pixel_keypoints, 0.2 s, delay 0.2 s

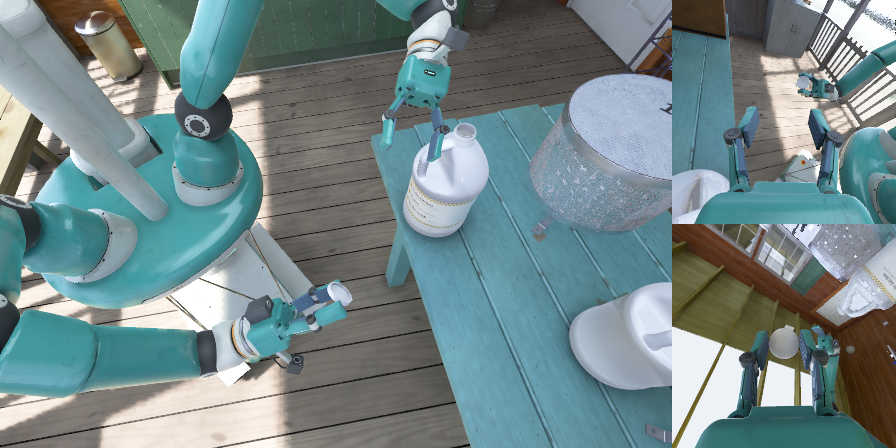R -2 115 487, 90 -41 -17, -2 -42 91, 40. L 115 -118 498, -19 97 -14, -97 -21 -15, 64. Camera 741, -5 -49 -87

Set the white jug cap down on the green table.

R429654500498629509497597491 L579376435524465423574502436
